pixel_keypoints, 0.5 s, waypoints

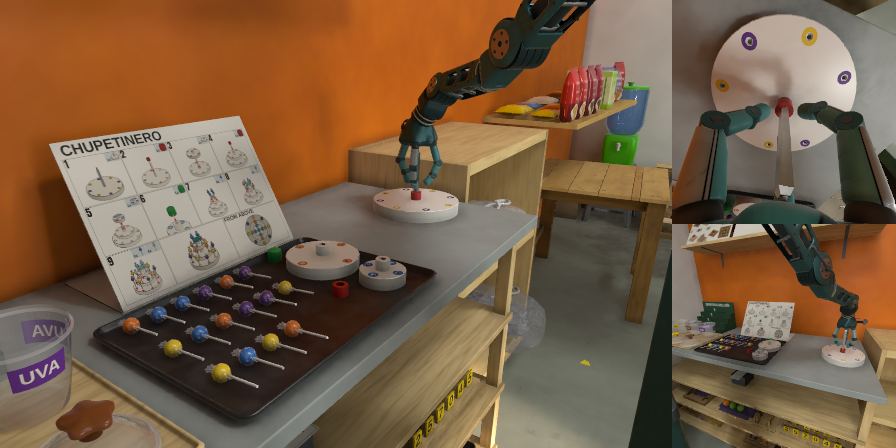R 208 -114 1348, 1 94 33, 66 24 -71, 39, tips 0 -28 152, 24 14 152, -24 14 153. Base. Camera 1237, -1 -94 -33

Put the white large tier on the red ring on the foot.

R578345465566414466588420463t500499500i500500500m500500499 B500500500
